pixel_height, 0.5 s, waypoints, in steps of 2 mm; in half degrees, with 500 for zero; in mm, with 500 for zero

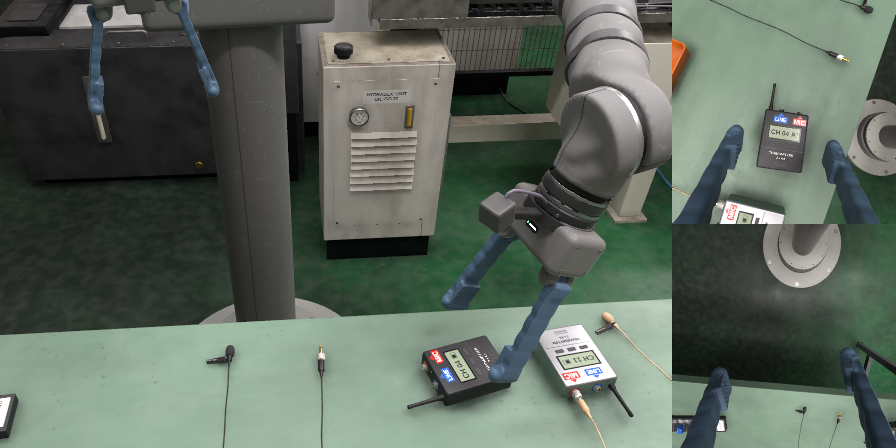R -221 373 726, 0 100 0, 94 0 34, 124. L 159 524 474, -37 92 -13, -32 0 95, 92. Camera 1447, 0 62 78, 100 -1 0

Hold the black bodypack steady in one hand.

L472354444500499500500
